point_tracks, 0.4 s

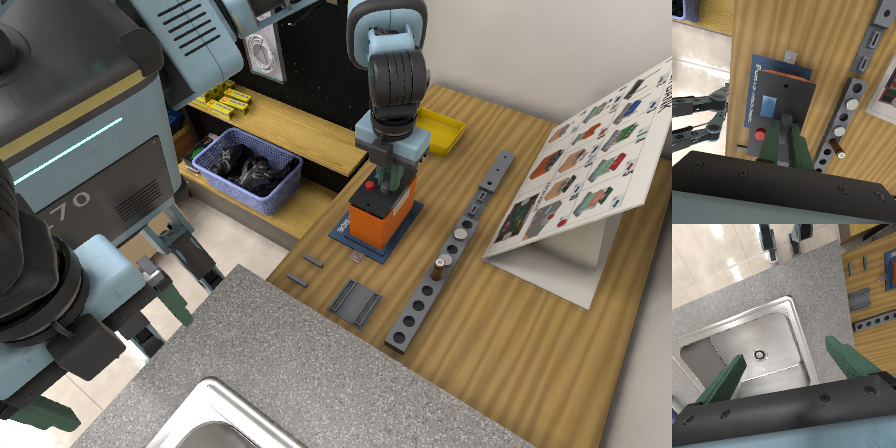R -188 123 375, 6 59 80, 65 -63 42, 110. L 94 -77 745, 5 59 80, 83 42 -37, 13. Base. Camera 692, -6 -59 -80
0: (41.5, 301.1, 0.279)
1: (57.2, 420.7, 0.348)
2: (183.2, 308.5, 0.402)
10: (391.8, 127.2, 0.648)
11: (396.3, 183.2, 0.739)
12: (380.1, 176.1, 0.751)
base: (0.000, 0.000, 0.000)

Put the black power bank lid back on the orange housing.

10: (390.8, 132.0, 0.656)
11: (392.8, 185.4, 0.749)
12: (383.0, 181.1, 0.756)
